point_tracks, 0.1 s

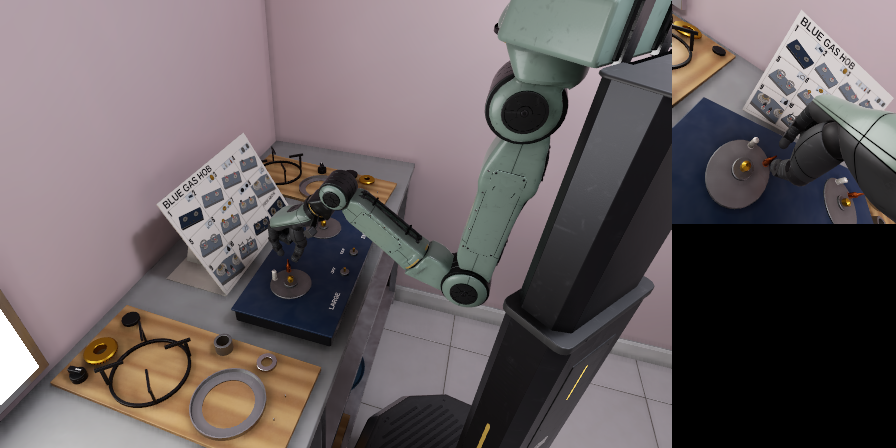R -124 75 1118, -5 78 62, -88 -33 35, 10, tips 19 35 149, 21 77 150, 8 53 89, -13 48 79. Base. Camera 865, 1 -80 -61
0: (286.0, 215.1, 1.044)
1: (291.9, 254.2, 1.113)
2: (282.0, 250.0, 1.124)
3: (0.019, 0.035, 0.149)
4: (0.021, 0.077, 0.150)
5: (0.008, 0.053, 0.089)
6: (-0.013, 0.048, 0.079)
base: (0.000, 0.000, 0.000)

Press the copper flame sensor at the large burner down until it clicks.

0: (285.7, 213.9, 1.042)
1: (291.8, 253.2, 1.111)
2: (281.9, 249.0, 1.122)
3: (0.019, 0.036, 0.149)
6: (-0.013, 0.048, 0.080)
